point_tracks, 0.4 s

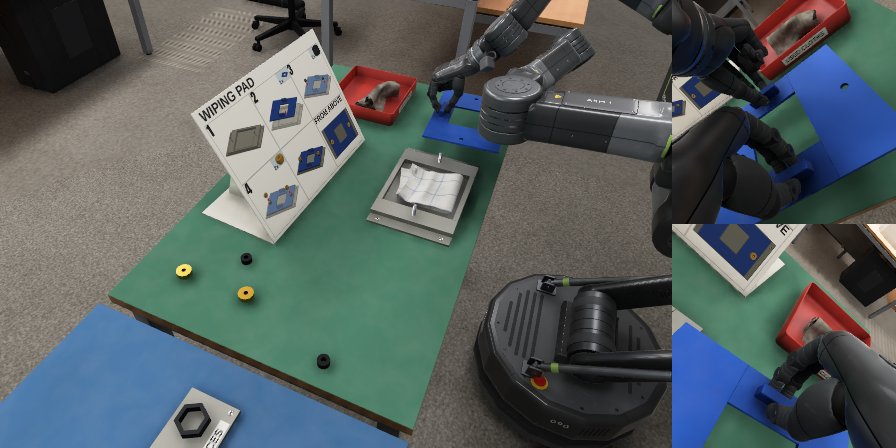R 271 -297 1192, 0 71 71, -93 -26 26, 7, tips 15 34 125, 24 56 125, 7 56 126, -10 41 57, -22 41 51. L 399 -262 1157, -1 70 71, 93 26 -25, 7, tips 15 -35 124, 24 -57 126, 7 -57 125, -10 -42 57, -22 -41 52. Base. Camera 720, 0 -71 -71
0: (450.1, 60.8, 1.107)
1: (447.1, 106.9, 1.188)
2: (436.7, 104.8, 1.195)
3: (0.015, 0.034, 0.125)
4: (0.024, 0.056, 0.125)
5: (0.007, 0.056, 0.126)
6: (-0.010, 0.041, 0.057)
7: (-0.022, 0.041, 0.051)
10: (510.2, 71.0, 1.072)
11: (502.6, 117.6, 1.154)
12: (491.5, 115.3, 1.161)
13: (0.015, -0.035, 0.124)
14: (0.024, -0.057, 0.126)
15: (0.007, -0.057, 0.125)
16: (-0.010, -0.042, 0.057)
17: (-0.022, -0.041, 0.052)
base: (0.000, 0.000, 0.000)

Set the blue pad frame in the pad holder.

0: (435.1, 77.9, 1.051)
1: (431.2, 124.8, 1.133)
2: (423.1, 123.0, 1.138)
3: (0.017, 0.054, 0.118)
4: (0.022, 0.048, 0.122)
5: (0.006, 0.046, 0.121)
6: (-0.010, 0.042, 0.056)
10: (497.4, 90.1, 1.016)
11: (488.9, 137.5, 1.098)
12: (480.3, 135.6, 1.104)
13: (0.016, -0.051, 0.118)
14: (0.022, -0.047, 0.122)
15: (0.006, -0.048, 0.121)
16: (-0.010, -0.042, 0.056)
17: (-0.022, -0.042, 0.051)
